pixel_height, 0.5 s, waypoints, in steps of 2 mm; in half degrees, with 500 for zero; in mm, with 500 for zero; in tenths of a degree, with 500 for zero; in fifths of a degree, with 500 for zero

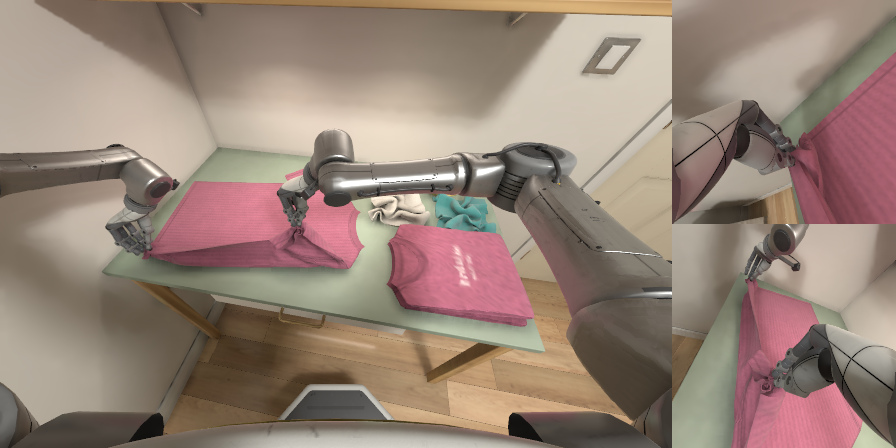R -104 467 417, 0 99 -14, -85 8 52, 0, tips 18 45 134, 26 55 136, 5 53 135, -11 51 132. L -557 556 397, 0 95 -32, 100 0 1, 0, tips 17 -41 135, 26 -54 136, 9 -55 136, -11 -51 132. Base. Head 0 49. Camera 1385, 0 76 66, 100 0 0

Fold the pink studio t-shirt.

R299211444494501501501t504534482i493478489m500492495r500500500 L148239412488500500500t506461481i493521490m497513493 B499500500 E499500
